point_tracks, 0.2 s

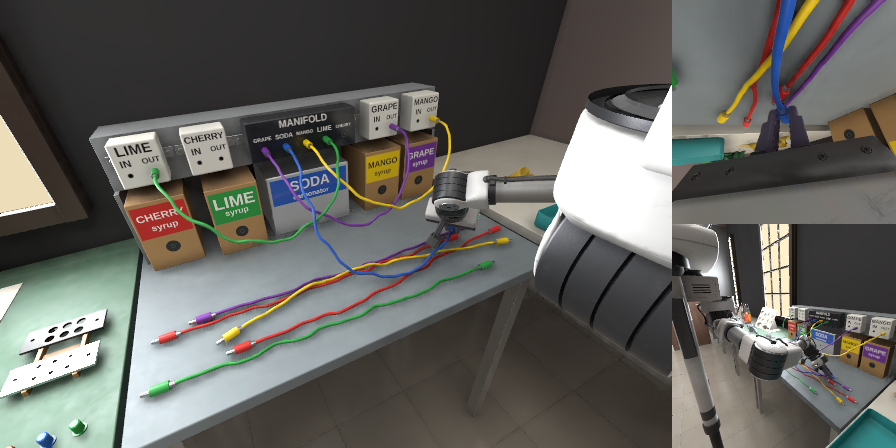R 303 7 798, 35 32 88, -88 -21 43, 14. Base. Camera 499, -5 -84 -54
0: (450.9, 209.0, 0.692)
1: (458.9, 227.2, 0.790)
2: (445.1, 224.4, 0.805)
base: (0.000, 0.000, 0.000)

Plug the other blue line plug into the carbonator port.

0: (429.6, 217.6, 0.673)
1: (430.5, 233.2, 0.782)
2: (422.3, 232.3, 0.787)
